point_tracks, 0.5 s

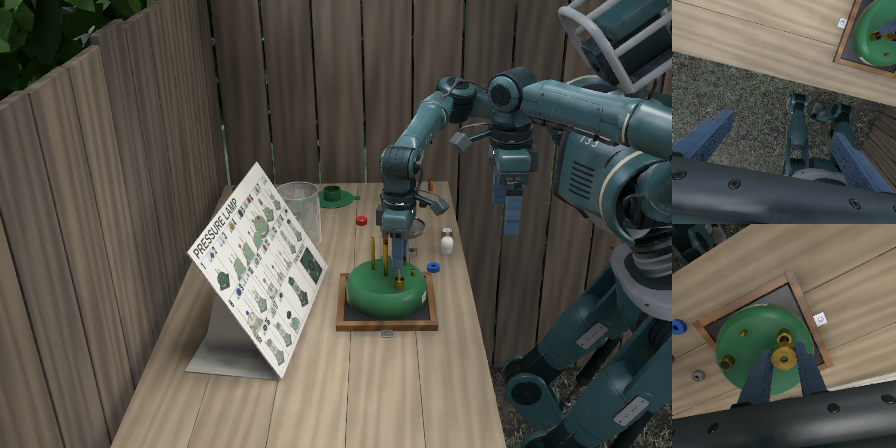R 128 70 1494, 4 89 45, -27 44 -85, 26. L 281 -20 1232, 4 89 45, 3 -45 89, 110. Base. Camera 881, -4 -89 -45
0: (398.8, 203.7, 1.440)
1: (401.0, 252.1, 1.514)
2: (396.4, 263.2, 1.474)
10: (508.5, 143.1, 1.178)
11: (497.5, 194.5, 1.290)
12: (510.8, 228.9, 1.174)
base: (0.000, 0.000, 0.000)

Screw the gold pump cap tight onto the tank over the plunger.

0: (398.0, 209.4, 1.446)
1: (400.4, 258.6, 1.515)
2: (396.9, 267.2, 1.484)
